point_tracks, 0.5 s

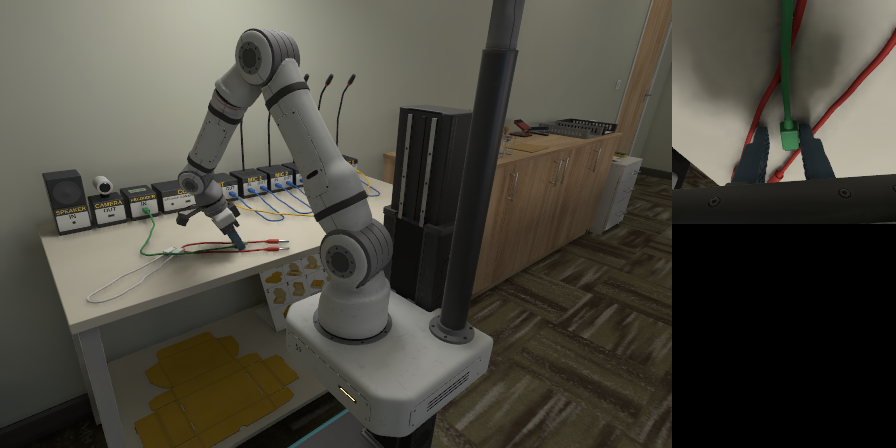R -272 53 1111, 32 76 57, -54 -35 77, 28. Base. Camera 1301, 3 -92 -38
0: (216.0, 208.6, 1.042)
1: (240.2, 245.6, 1.092)
2: (234.2, 238.9, 1.129)
base: (0.000, 0.000, 0.000)

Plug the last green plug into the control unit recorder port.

0: (215.9, 208.7, 1.042)
1: (238.4, 243.7, 1.103)
2: (235.9, 240.9, 1.118)
